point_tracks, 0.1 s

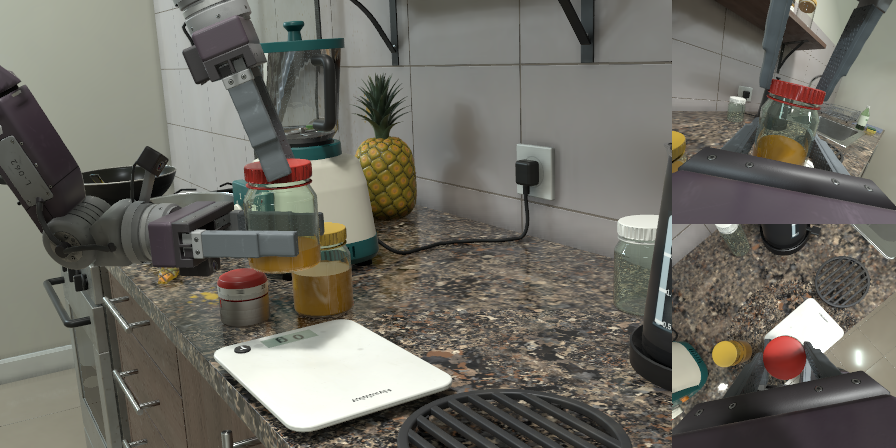R -59 -64 797, 37 91 20, 0 22 -98, 67. L -38 10 808, 96 0 -29, -29 23 -93, 75. Camera 327, -6 -97 -22
0: (230.8, 47.7, 0.772)
1: (280.5, 154.2, 0.839)
2: (274.2, 166.2, 0.754)
10: (193.6, 231.8, 0.843)
11: (282.6, 244.0, 0.764)
12: (312.8, 221.9, 0.852)

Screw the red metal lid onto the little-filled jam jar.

0: (236.8, 49.6, 0.789)
1: (297.1, 155.8, 0.830)
2: (256.8, 168.4, 0.764)
10: (193.5, 230.7, 0.843)
11: (284.2, 241.8, 0.768)
12: (311.3, 222.2, 0.847)
